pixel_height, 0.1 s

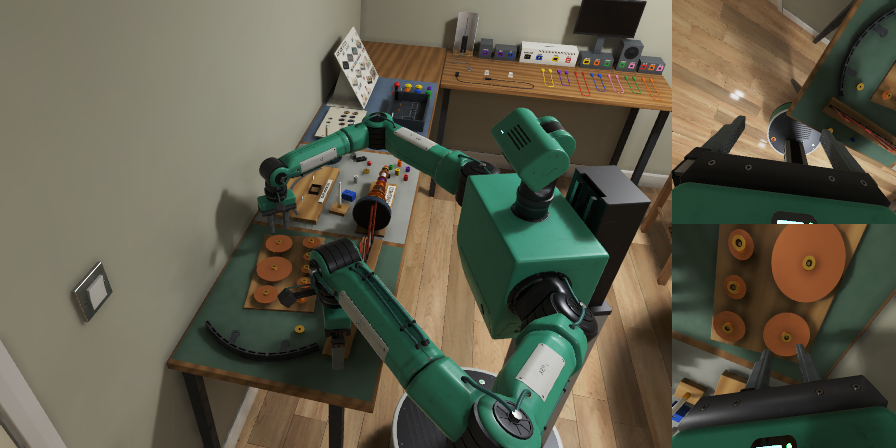R -175 1029 1287, 0 100 1, -92 1 -40, 36. L 4 813 661, 0 100 0, -10 0 100, 110. Base. Camera 1116, 0 62 78, 100 -1 0

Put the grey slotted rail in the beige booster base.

R274238088499485500500 L334338304 B500500500
